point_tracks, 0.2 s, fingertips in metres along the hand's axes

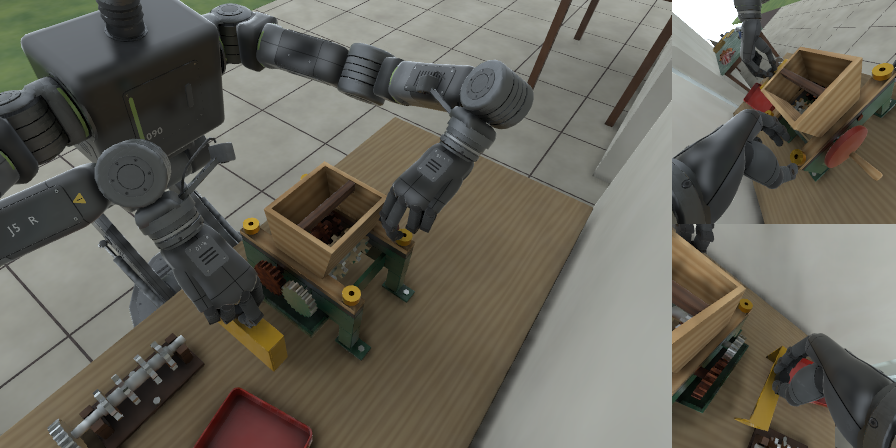R -132 112 562, -3 65 76, 78 48 -39, 11, tips 15 32 124, 24 55 125, 7 62 126, -10 41 57, -21 41 51. L 112 -4 650, -3 65 76, 79 -44 42, 36, tips 15 -21 124, 23 -72 125, 6 -72 125, -10 -40 66, -21 -39 60. Base. Camera 1455, 3 -65 -76
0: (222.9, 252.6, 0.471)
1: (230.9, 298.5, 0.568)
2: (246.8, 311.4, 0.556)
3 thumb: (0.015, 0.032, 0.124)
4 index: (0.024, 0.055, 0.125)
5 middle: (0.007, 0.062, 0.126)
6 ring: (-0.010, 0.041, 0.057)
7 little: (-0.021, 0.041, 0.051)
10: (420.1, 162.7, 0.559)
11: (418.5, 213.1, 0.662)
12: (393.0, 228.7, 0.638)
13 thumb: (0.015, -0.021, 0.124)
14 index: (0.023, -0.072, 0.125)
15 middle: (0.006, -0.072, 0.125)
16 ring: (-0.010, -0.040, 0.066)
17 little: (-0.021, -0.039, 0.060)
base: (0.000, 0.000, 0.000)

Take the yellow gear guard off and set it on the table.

0: (218.4, 258.3, 0.466)
1: (229.9, 306.1, 0.561)
2: (240.0, 314.5, 0.553)
3 thumb: (0.018, 0.062, 0.112)
4 index: (0.021, 0.043, 0.119)
5 middle: (0.006, 0.046, 0.118)
6 ring: (-0.011, 0.042, 0.057)
7 little: (-0.021, 0.042, 0.051)
10: (420.3, 162.7, 0.559)
11: (418.6, 213.2, 0.661)
12: (393.0, 228.8, 0.638)
14 index: (0.023, -0.073, 0.125)
